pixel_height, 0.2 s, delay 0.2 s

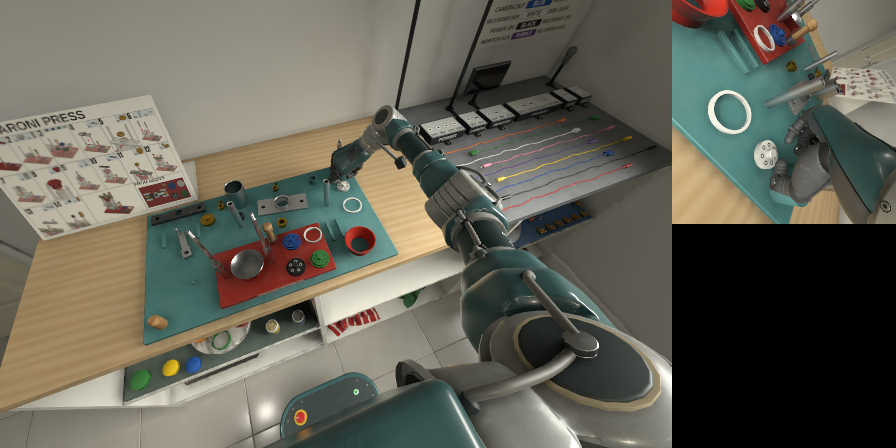R 18 597 574, -20 95 24, -85 -5 -53, 12, tips 17 28 106, 17 67 108, 6 43 74, -10 40 66, -21 40 59. Base. Camera 640, 0 83 56, 100 0 0

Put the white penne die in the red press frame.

R341179042500500500498t500501500i500498500m500500500r500500500l500500500
